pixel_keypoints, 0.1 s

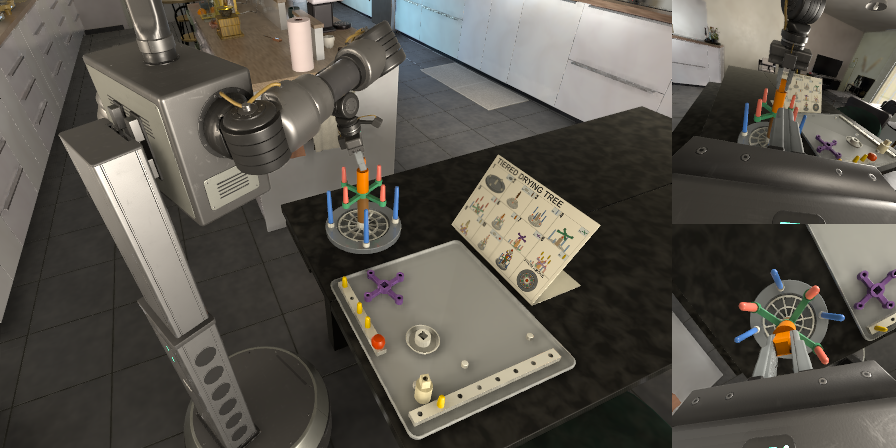R 82 -188 1302, 31 72 62, 4 64 -77, 18. L -175 -190 1287, 100 -6 0, 4 63 -77, 0. Base. Camera 1753, -5 -77 -64

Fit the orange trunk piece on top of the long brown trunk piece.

R514362500524403507527418492 L405411500443411497443404503 B500500500
